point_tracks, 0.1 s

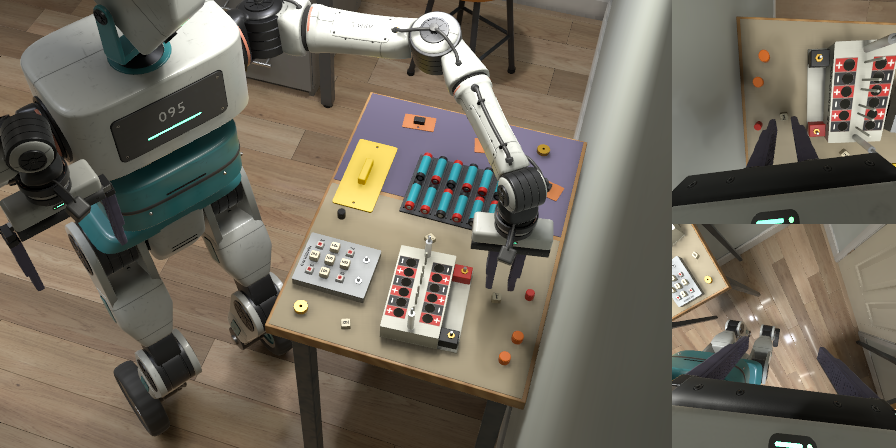R -390 51 1334, 2 60 80, -80 48 -35, 128. L 294 102 1573, 2 60 80, -99 -11 11, 27. Base. Camera 1384, -2 -60 -80
0: (56.5, 207.8, 1.238)
1: (121.3, 232.6, 1.360)
2: (32.9, 281.1, 1.309)
10: (508.9, 240.9, 1.477)
11: (486.3, 278.5, 1.575)
12: (512.8, 281.6, 1.570)
base: (0.000, 0.000, 0.000)

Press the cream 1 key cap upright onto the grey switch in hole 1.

0: (56.6, 207.8, 1.238)
1: (121.3, 232.6, 1.360)
2: (32.9, 281.1, 1.309)
10: (508.8, 240.7, 1.476)
11: (486.4, 278.5, 1.575)
12: (512.9, 281.5, 1.570)
